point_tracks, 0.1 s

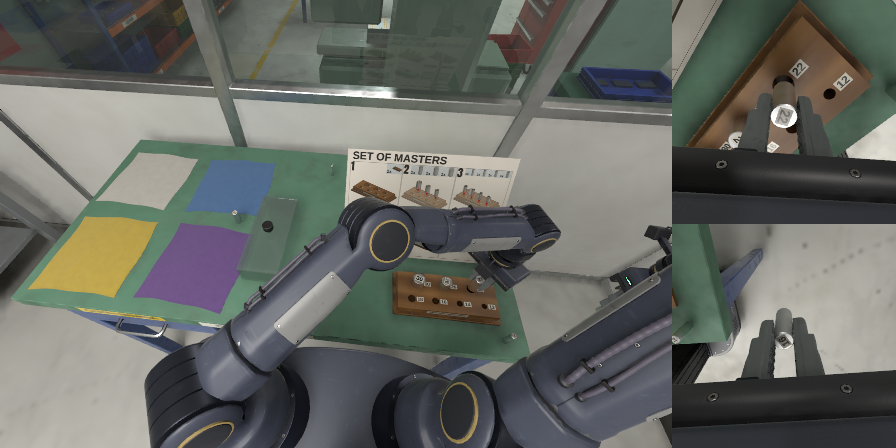R 581 169 588, 0 58 81, 100 7 -5, 15. L 351 140 691, 0 59 81, 49 71 -51, 21. Base. Head 5 54. Camera 1578, 0 -59 -81
0: (668.3, 279.7, 0.491)
1: (604.4, 303.1, 0.589)
2: (621.8, 304.6, 0.587)
10: (501.6, 255.7, 0.594)
11: (484.3, 286.7, 0.681)
12: (471.9, 273.2, 0.702)
base: (0.000, 0.000, 0.000)
head: (0.086, 0.944)

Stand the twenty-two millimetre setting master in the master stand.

0: (668.3, 279.6, 0.491)
1: (606.3, 303.2, 0.589)
2: (619.9, 304.4, 0.587)
10: (501.6, 255.7, 0.595)
11: (482.7, 284.7, 0.684)
12: (473.6, 274.8, 0.699)
head: (0.083, 0.943)
